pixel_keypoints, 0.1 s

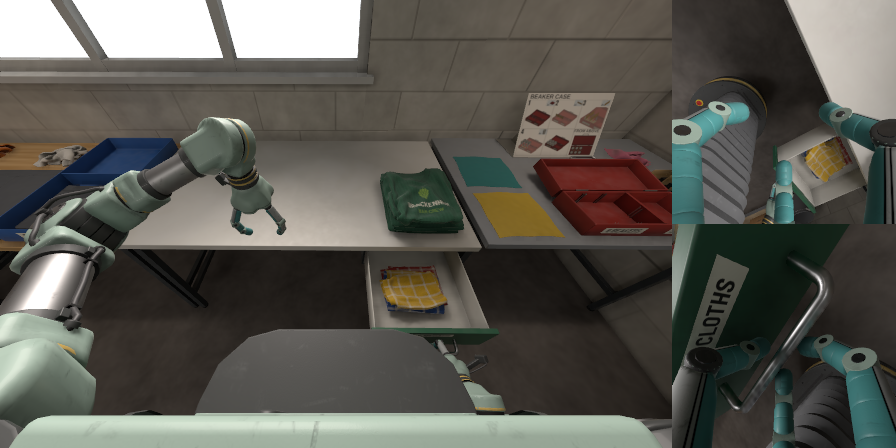R 304 408 695, 0 9 100, 1 100 -9, 30, tips 0 -23 147, 20 12 147, -20 11 147. L -183 -2 584, 3 59 81, 0 -81 59, 73, tips 0 45 147, 39 -22 147, -39 -22 147. Base. Head 0 49. Camera 1508, 0 -66 -75

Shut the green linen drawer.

R616728500596683499597704501t500505500i495497500m505497500 L414448500433475503426522496t500501500i500500500m500500500
